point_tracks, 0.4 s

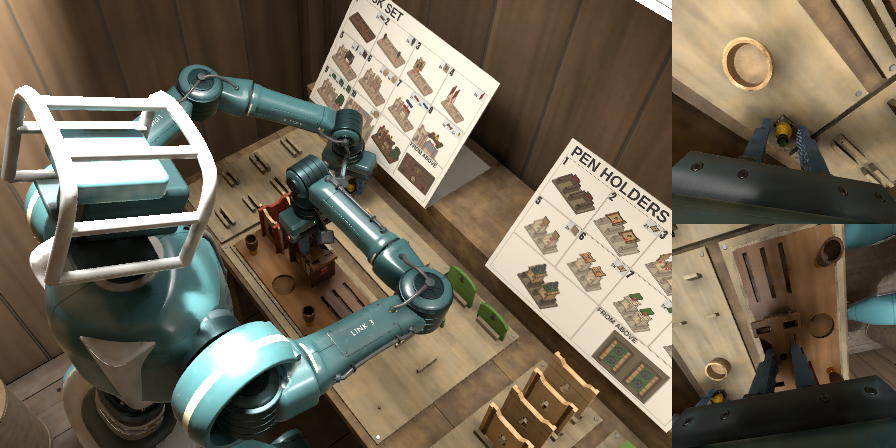R -49 41 1334, 0 60 80, -81 47 -35, 21. L 34 -89 1523, 6 51 86, -91 -32 25, 36. Base. Camera 1191, -1 -60 -80
0: (308.5, 206.5, 1.238)
1: (319.0, 238.5, 1.341)
2: (302.0, 248.5, 1.327)
10: (347.7, 152.9, 1.420)
11: (338.5, 180.5, 1.530)
12: (361.1, 188.1, 1.516)
base: (0.000, 0.000, 0.000)

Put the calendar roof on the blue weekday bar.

0: (308.7, 202.3, 1.227)
1: (315.0, 237.6, 1.326)
2: (306.6, 242.6, 1.319)
10: (347.9, 152.8, 1.420)
11: (338.6, 180.5, 1.531)
12: (361.2, 188.0, 1.517)
